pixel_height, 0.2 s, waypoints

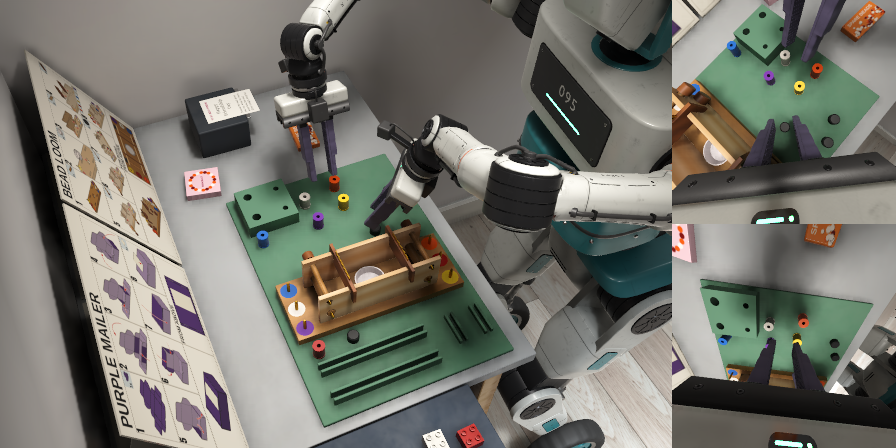R -27 1015 958, 12 95 -30, 92 0 38, 31. L 75 1053 880, -40 91 13, 30 0 95, 33. Base. Camera 1114, 0 78 63, 100 0 0

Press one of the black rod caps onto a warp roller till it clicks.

R321169099500500500469 L374220041500500501500 B500500500
